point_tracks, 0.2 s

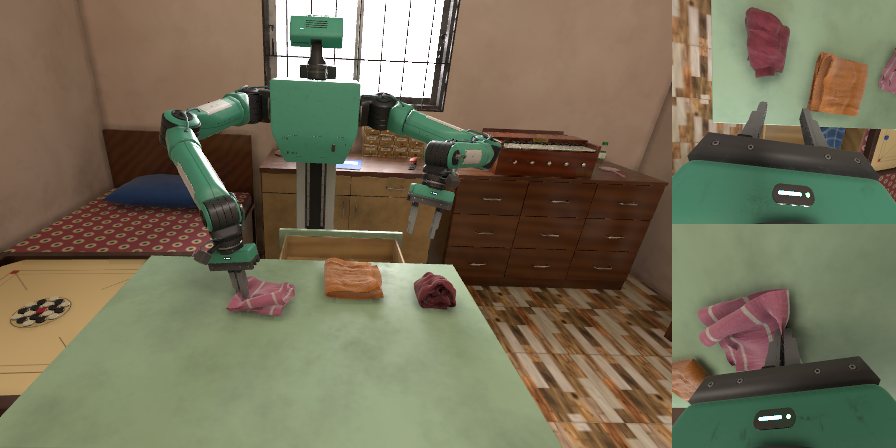R -231 168 901, 14 92 36, -97 6 22, 3. L 229 20 983, -23 97 11, -97 -23 -7, 49. Base. Camera 1320, 4 -91 -40
0: (229.6, 247.4, 0.858)
1: (245.8, 290.9, 0.899)
2: (237.3, 291.1, 0.904)
10: (431.7, 187.0, 0.971)
11: (407.7, 227.6, 0.981)
12: (432.2, 233.4, 0.986)
base: (0.000, 0.000, 0.000)

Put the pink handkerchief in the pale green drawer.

0: (228.9, 247.1, 0.859)
1: (246.0, 290.5, 0.898)
2: (238.0, 290.9, 0.903)
10: (431.6, 187.0, 0.971)
11: (407.6, 227.6, 0.981)
12: (432.2, 233.4, 0.986)
